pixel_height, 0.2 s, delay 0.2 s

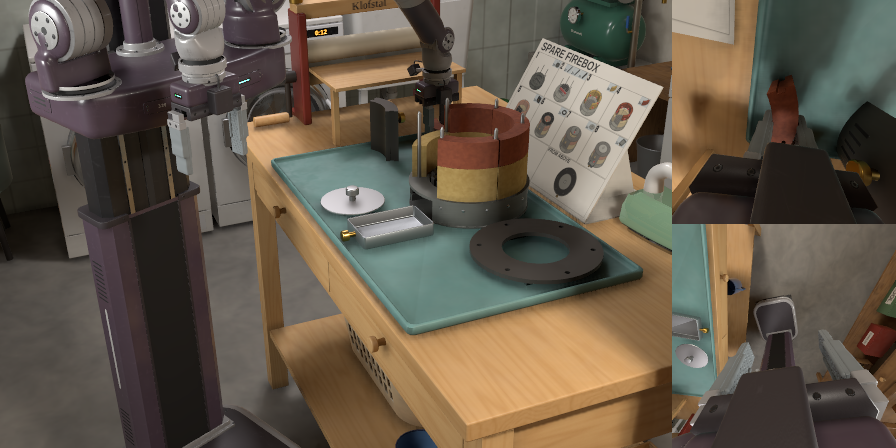R -211 488 1234, 0 100 0, -72 0 -69, 94. L 215 740 1981, 0 100 0, -92 0 -39, 31. Base. Camera 792, -2 45 90, 100 4 0

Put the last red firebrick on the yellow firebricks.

R212154304 L436125063500500500490 B500500500
